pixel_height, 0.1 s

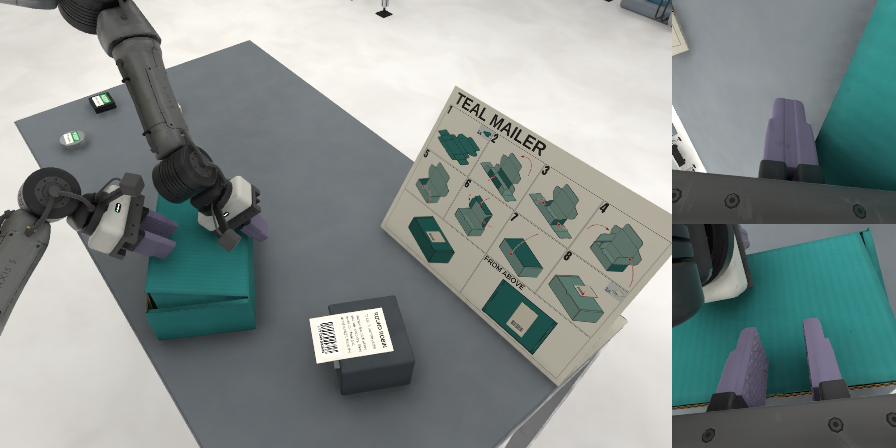R -275 612 539, 76 64 10, 13 0 -99, 30. L -137 670 612, 58 81 8, -81 58 -11, 0. Base. Camera 751, 0 73 68, 100 0 0

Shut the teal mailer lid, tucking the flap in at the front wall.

R167247116 L258227083500500499501
